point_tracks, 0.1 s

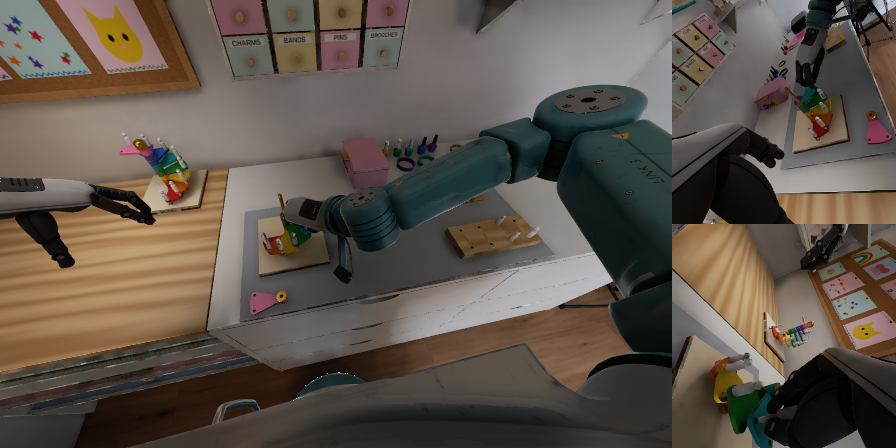R -65 -3 505, -6 16 98, -91 -41 2, 2, tips 15 38 124, 23 55 125, 6 55 125. L -371 22 372, 0 61 79, -68 58 -45, 96, tips 15 12 123, 21 -106 124, 4 -106 125. Base. Head -12 52. Camera 538, 0 -62 -79
0: (300.5, 209.6, 0.387)
1: (310.1, 223.7, 0.505)
2: (301.0, 219.6, 0.505)
3: (0.015, 0.038, 0.124)
4: (0.023, 0.055, 0.125)
5: (0.006, 0.055, 0.125)
10: (30.5, 180.6, 0.278)
11: (64.6, 259.6, 0.346)
12: (145.3, 216.5, 0.399)
13: (0.015, 0.012, 0.123)
14: (0.021, -0.106, 0.124)
15: (0.004, -0.106, 0.125)
base: (0.000, 0.000, 0.000)
head: (-0.209, 0.906)

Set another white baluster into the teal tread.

0: (300.5, 210.1, 0.389)
1: (309.6, 223.7, 0.507)
2: (301.4, 220.1, 0.507)
3: (0.015, 0.040, 0.124)
10: (30.5, 180.6, 0.278)
11: (64.6, 259.6, 0.346)
12: (145.2, 216.5, 0.399)
head: (-0.208, 0.905)
